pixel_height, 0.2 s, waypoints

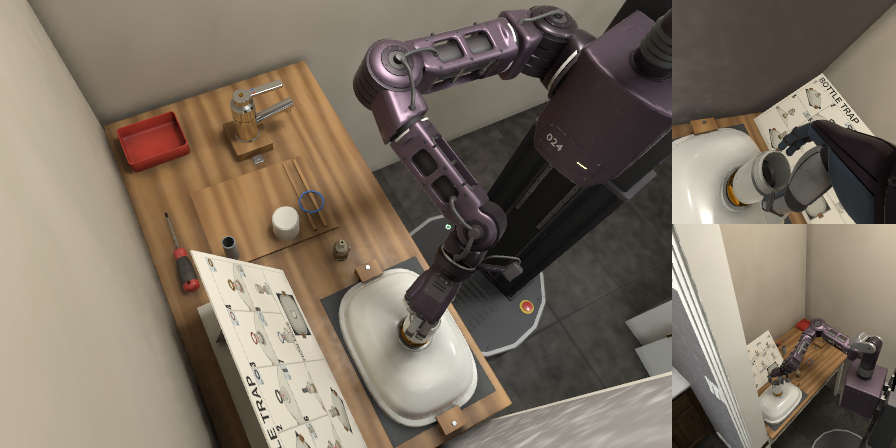R 199 813 231, 0 100 -1, -60 -1 -80, 55, tips 9 5 104, 21 72 105, 6 74 105, -8 34 49, -18 34 44. Camera 1021, 5 90 44, 100 -6 0

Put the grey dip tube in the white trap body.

R411304225501504500508t503496500i499505500m500503500r499501504l500499505
